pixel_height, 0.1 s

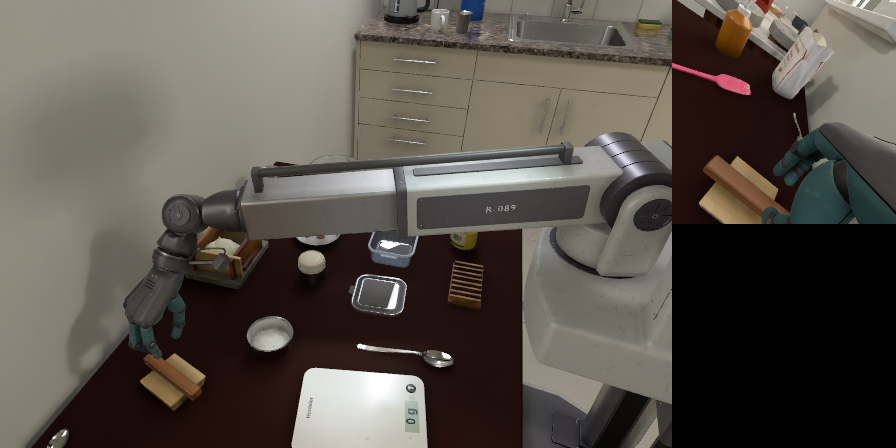R -300 663 571, 0 100 -1, -58 0 -82, 32, tips 14 24 121, 24 71 123, 6 71 123, -9 31 78, -18 32 70. Base. Camera 768, 0 58 81, 100 0 0

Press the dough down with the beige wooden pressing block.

R164340104500500500501t500500500i500499501m500501500r500500499l500500500
